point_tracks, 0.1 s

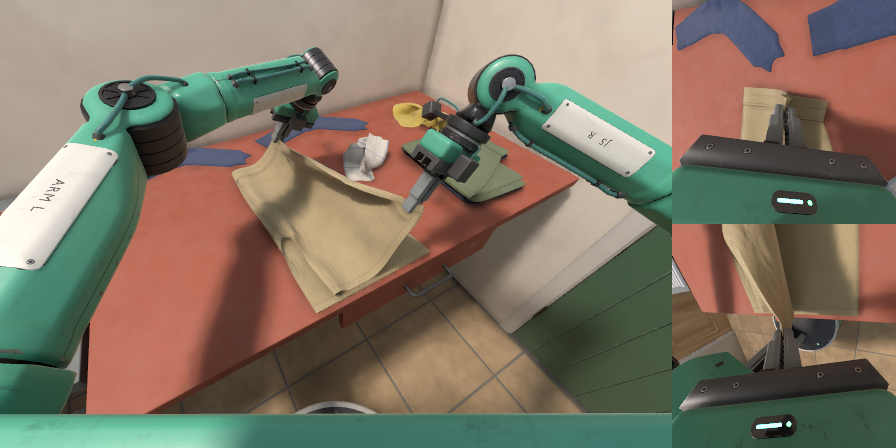R 134 -34 474, -46 76 46, 74 4 67, 2. L -156 -233 727, -56 45 70, 77 -4 64, 4. Base. Head 0 48. Camera 1310, 0 -66 -75
0: (456.0, 142.6, 0.419)
1: (407.2, 203.4, 0.467)
2: (414.3, 204.5, 0.482)
10: (297.7, 102.7, 0.644)
11: (281.3, 137.5, 0.735)
12: (273.2, 136.0, 0.720)
base: (0.000, 0.000, 0.000)
head: (-0.001, 0.839)

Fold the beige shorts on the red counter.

0: (459.4, 154.8, 0.449)
1: (411.8, 210.3, 0.491)
2: (417.3, 211.6, 0.505)
10: (303.2, 108.2, 0.657)
11: (284.1, 140.6, 0.745)
12: (277.0, 138.9, 0.731)
head: (-0.003, 0.839)
